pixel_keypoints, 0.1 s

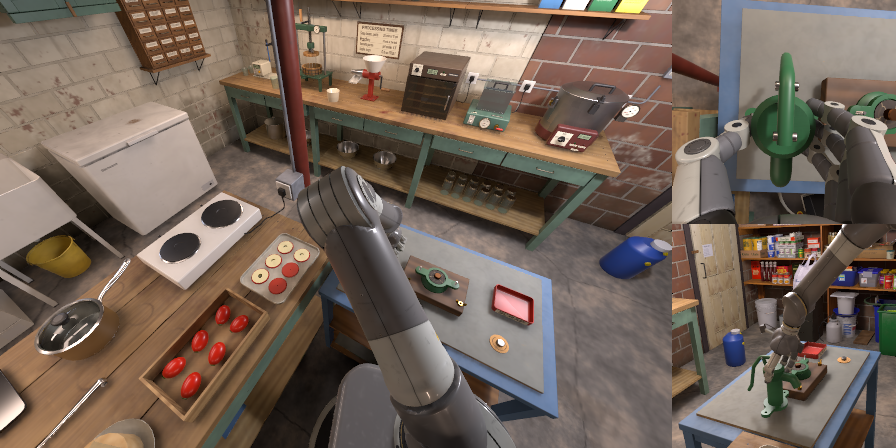R 200 85 986, 18 39 90, 88 35 -33, 67, tips 0 -48 176, 30 36 179, 0 43 179, -30 25 177. Base. Camera 1771, 0 -68 -74

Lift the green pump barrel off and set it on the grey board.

R547520516539530512555540517t500529493i500481496m500480496r500493497 B500500500
